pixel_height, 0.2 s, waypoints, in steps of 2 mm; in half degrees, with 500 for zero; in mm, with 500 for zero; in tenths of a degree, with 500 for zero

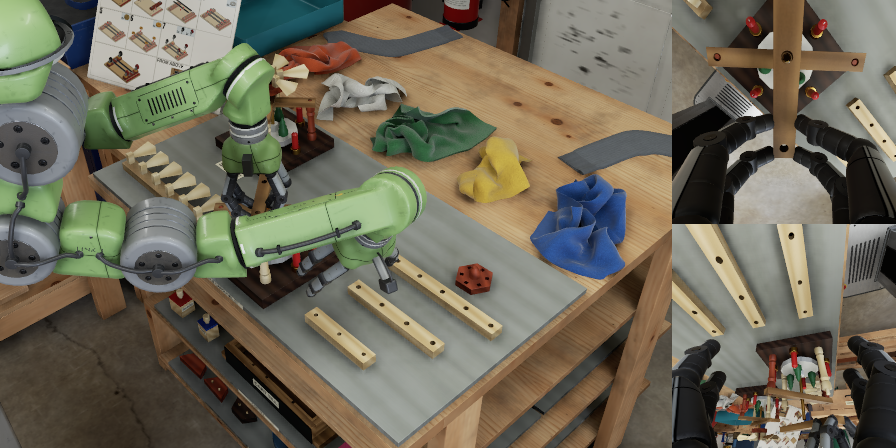R -3 863 927, -24 86 44, -88 0 -47, 125, tips 18 -71 147, 18 71 147, -18 71 147, -18 -71 147. L -151 829 1032, 0 100 1, 100 0 -6, 15, tips 18 16 145, 18 -15 145, -18 -16 145, -18 16 145. Base. Camera 1885, -2 64 77, 100 2 0

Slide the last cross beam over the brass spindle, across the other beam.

R346264511500502499501t501500500i500500500m500499500r500500500 L258211525500500500485t500477488i500534481m500533482r500466481 B501500500
